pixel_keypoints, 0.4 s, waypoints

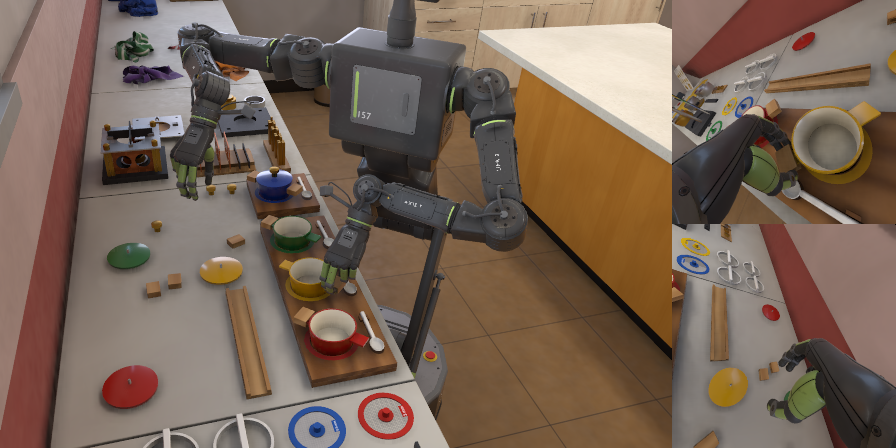R -310 -85 1361, -4 82 57, -38 51 -77, 52, tips 15 13 124, 24 80 125, 7 80 125, -10 40 66, -22 39 59. L -1 131 1357, -7 82 57, 48 -47 74, 34, tips 14 -21 124, 24 -70 126, 6 -71 125, -10 -43 56, -22 -42 51. Base. Camera 936, 4 -83 -56

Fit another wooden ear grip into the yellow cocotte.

R349400502362456505347482499t500497500i500503500m500502500r500500500l501499499 L503521500505574502492595498t500504500i500497500m500497500r500500500l501501501
